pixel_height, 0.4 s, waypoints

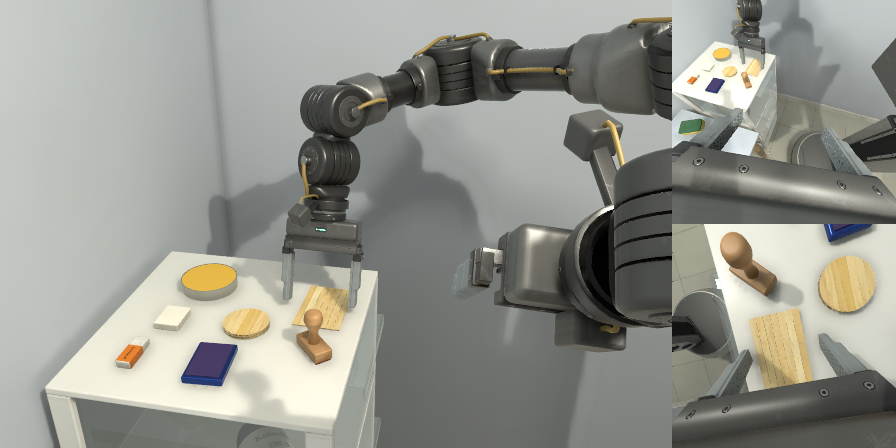R -28 524 835, -8 95 -32, -97 0 22, 93. L 158 266 420, -5 63 77, 99 14 -5, 110. Camera 550, 0 43 90, 100 1 0

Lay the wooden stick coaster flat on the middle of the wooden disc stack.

R321304009500500500500 L537295284
